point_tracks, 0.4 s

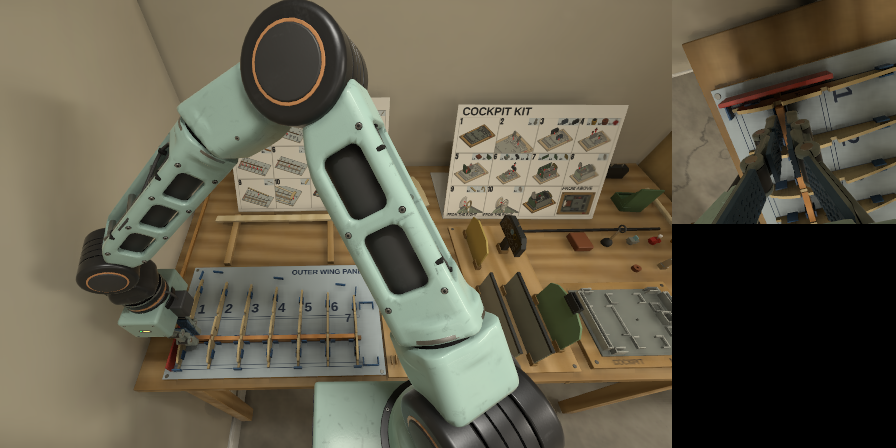R -294 223 629, 1 62 78, -1 -78 62, 7. Base. Head -1 52. Camera 1535, 0 -62 -78
0: (163.5, 309.4, 0.535)
1: (187.5, 340.3, 0.621)
2: (191.2, 327.0, 0.638)
base: (0.000, 0.000, 0.000)
head: (-0.010, 0.899)

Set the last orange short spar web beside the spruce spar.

0: (165.2, 311.5, 0.541)
1: (189.2, 340.2, 0.629)
2: (191.9, 330.3, 0.641)
